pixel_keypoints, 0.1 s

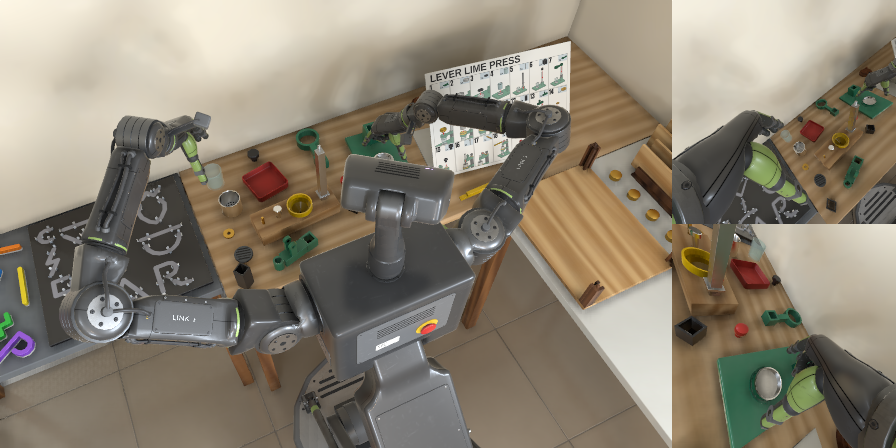R 134 -207 1613, 2 55 83, -90 -35 26, 72, tips 15 -12 123, 15 106 124, 6 44 77, -10 40 66, -21 39 59. L -273 -138 1182, 28 50 82, 15 82 -55, 96, tips 15 12 123, 21 -106 124, 4 -106 125, -13 -107 122, -28 -104 102. Base. Camera 1309, -3 -56 -83

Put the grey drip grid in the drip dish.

R549343499560396500533381499t500502501i500497501m500500498l500500500 L336341500 B500500500
